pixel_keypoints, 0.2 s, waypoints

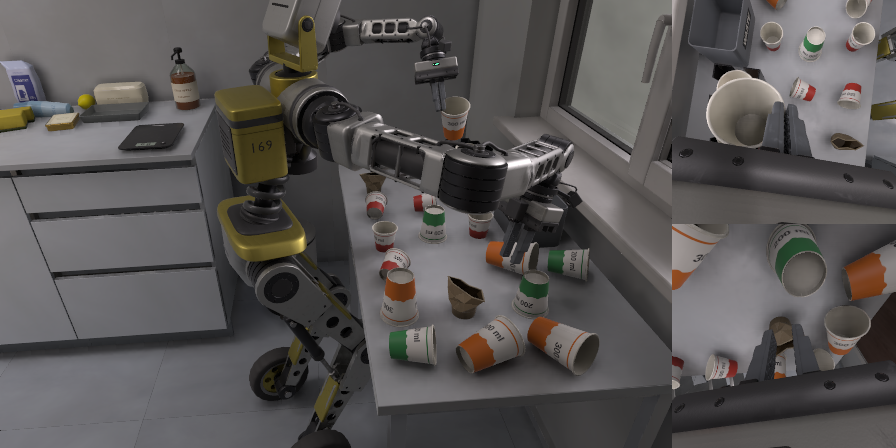R 348 60 979, -24 91 34, 40 41 -82, 20. L 280 -315 1321, 13 99 -1, -99 13 8, 4. Base. Camera 1431, -4 -86 -51

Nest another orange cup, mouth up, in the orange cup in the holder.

R707503461669578456684594456 L614263499620322476626321478 B500500500
